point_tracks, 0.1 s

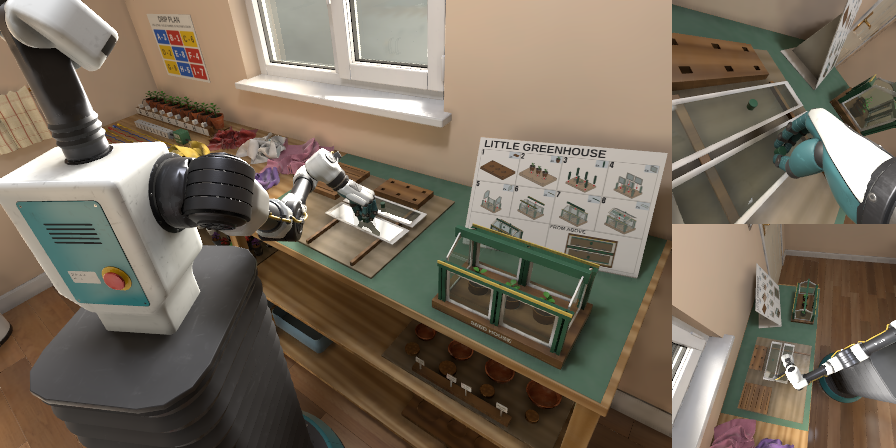R 89 -22 1316, 13 81 57, 97 2 -25, 7, tips 15 35 125, 24 56 126, 6 56 126, -10 40 60, -21 40 54. Base. Camera 1555, -13 -81 -58
0: (359.7, 182.9, 1.247)
1: (359.2, 216.0, 1.319)
2: (367.6, 216.2, 1.313)
3: (0.015, 0.035, 0.125)
4: (0.024, 0.056, 0.126)
5: (0.006, 0.056, 0.126)
6: (-0.010, 0.040, 0.060)
7: (-0.021, 0.040, 0.054)
base: (0.000, 0.000, 0.000)

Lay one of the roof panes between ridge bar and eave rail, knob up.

0: (359.3, 178.6, 1.239)
1: (359.9, 212.1, 1.310)
2: (366.2, 212.2, 1.305)
3: (0.015, 0.044, 0.122)
4: (0.023, 0.052, 0.124)
5: (0.006, 0.051, 0.123)
6: (-0.010, 0.041, 0.057)
7: (-0.021, 0.040, 0.053)
